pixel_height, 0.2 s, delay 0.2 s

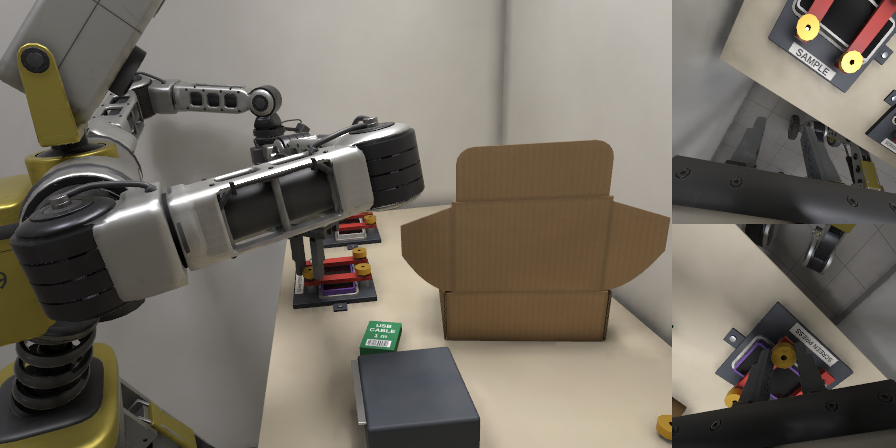R -79 369 767, 0 100 0, -85 0 53, 27. L -160 311 1050, 0 100 0, 38 0 -93, 42. Base. Camera 423, -3 35 94, 100 9 0

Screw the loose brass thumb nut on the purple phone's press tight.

R309268053500611500492 L277193112 B500500500
